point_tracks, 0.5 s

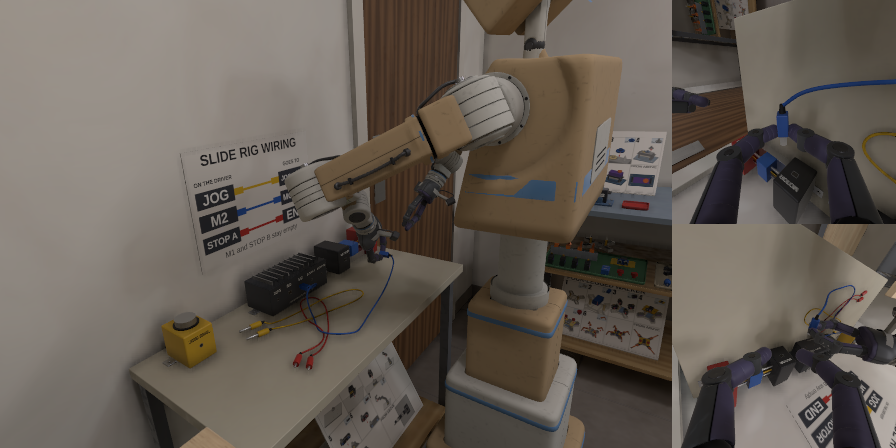R 215 0 1226, -54 84 -7, -33 -28 -90, 28, tips 0 -23 146, 0 22 147. L 128 83 1157, 35 53 77, -37 84 -41, 6, tips 0 11 145, 0 -12 146. Base. Camera 550, -6 -95 -32
0: (427.2, 190.0, 1.234)
1: (407.5, 225.2, 1.248)
2: (404.8, 220.7, 1.205)
3: (0.000, -0.023, 0.146)
4: (0.000, 0.022, 0.147)
10: (368.0, 230.3, 1.064)
11: (378.4, 256.0, 1.152)
12: (381.3, 248.0, 1.162)
13: (0.000, 0.011, 0.145)
14: (0.000, -0.012, 0.146)
base: (0.000, 0.000, 0.000)

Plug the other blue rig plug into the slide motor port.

0: (414.4, 207.0, 1.208)
1: (392.1, 241.5, 1.204)
2: (390.0, 234.7, 1.161)
3: (0.000, -0.024, 0.146)
10: (371.8, 232.6, 1.063)
11: (376.8, 253.2, 1.164)
12: (377.6, 246.7, 1.172)
13: (0.000, -0.012, 0.133)
14: (0.000, 0.021, 0.127)
